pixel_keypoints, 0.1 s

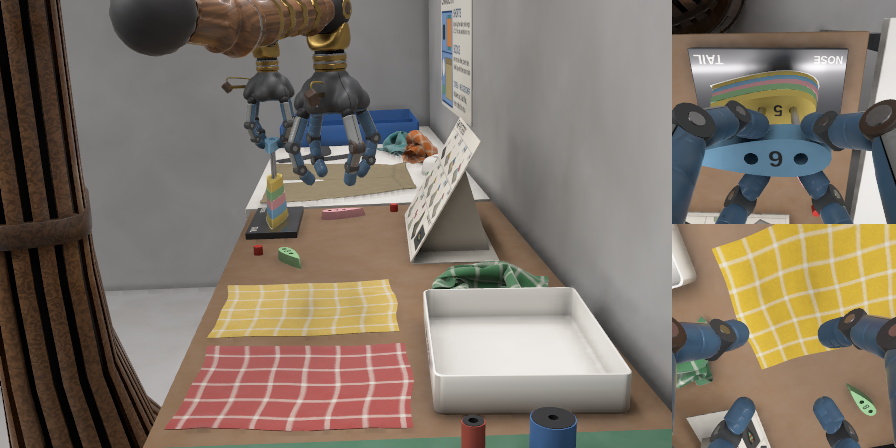R -1 -95 1386, 5 97 25, -47 -20 86, 85, tips 0 -52 179, 51 0 179, 0 52 179, -52 0 179. L -169 -220 2025, 4 97 25, -69 -16 70, 46, tips 0 33 178, 32 1 178, -2 -33 178, -33 -1 178. Base. Camera 522, -4 -97 -26

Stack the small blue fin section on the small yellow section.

R495321500511427502486415498t500500500i500500500m500500500r500501500 L433309501430376498441379503t499487494i480487490m514518491r521513489
